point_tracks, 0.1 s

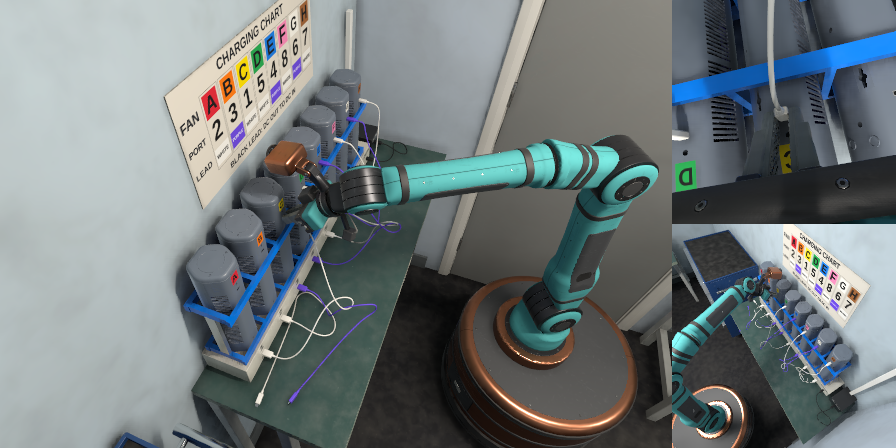R -106 -19 981, -71 21 67, -37 70 -61, 11. Camera 1833, 0 -66 -75
0: (325.3, 202.3, 0.900)
1: (292.1, 210.3, 0.990)
2: (286.2, 219.5, 0.971)

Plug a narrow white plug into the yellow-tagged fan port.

0: (325.5, 203.0, 0.901)
1: (291.3, 212.5, 0.988)
2: (287.5, 218.5, 0.976)
